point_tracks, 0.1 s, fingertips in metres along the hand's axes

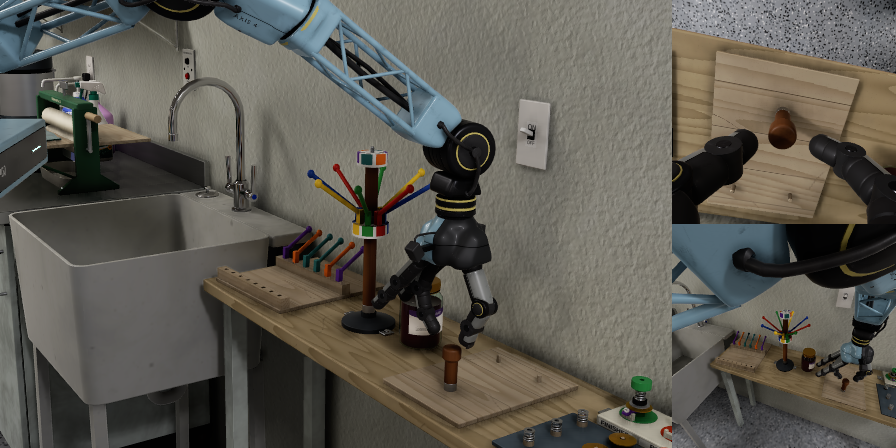R 174 156 1377, -1 97 25, -66 -20 72, 43, tips 0 -35 176, 30 125 157, 0 32 178, -30 124 157. Camera 612, 1 -97 -25
0: (452.4, 249.9, 1.347)
1: (464.6, 331.3, 1.354)
2: (433.3, 319.7, 1.400)
3 thumb: (0.000, -0.035, 0.176)
4 index: (0.030, 0.125, 0.157)
5 middle: (0.000, 0.032, 0.178)
6 ring: (-0.030, 0.124, 0.157)

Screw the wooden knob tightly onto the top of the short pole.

0: (454.2, 253.1, 1.353)
1: (466.9, 334.2, 1.359)
2: (435.5, 322.8, 1.405)
3 thumb: (0.000, -0.034, 0.176)
5 middle: (0.000, 0.033, 0.177)
